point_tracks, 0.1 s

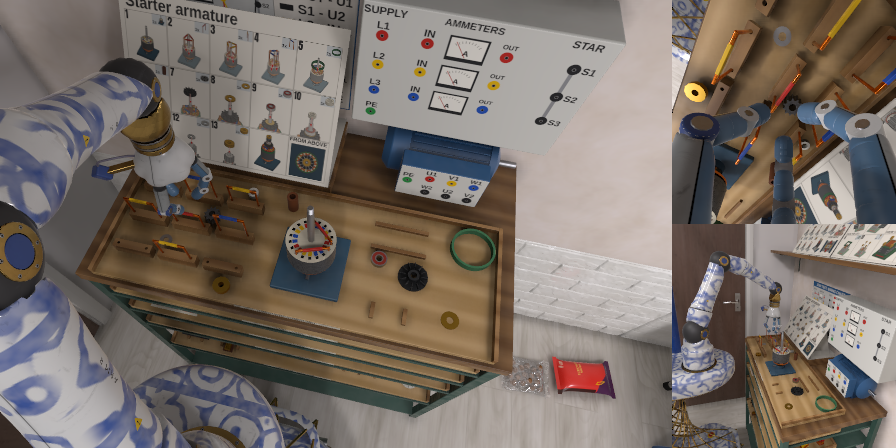R -271 -48 777, -4 49 87, 14 -86 49, 29, tips 0 -22 146, 20 11 146, -20 11 146. Base. Camera 797, 4 -48 -87
0: (160.3, 152.9, 0.673)
1: (176.9, 207.5, 0.765)
2: (185.6, 184.4, 0.790)
3: (0.000, -0.022, 0.146)
4: (0.020, 0.011, 0.146)
5: (-0.020, 0.011, 0.146)
base: (0.000, 0.000, 0.000)

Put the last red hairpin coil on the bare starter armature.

0: (157.2, 156.5, 0.681)
1: (172.6, 209.8, 0.773)
2: (183.1, 187.2, 0.797)
3: (0.000, -0.023, 0.146)
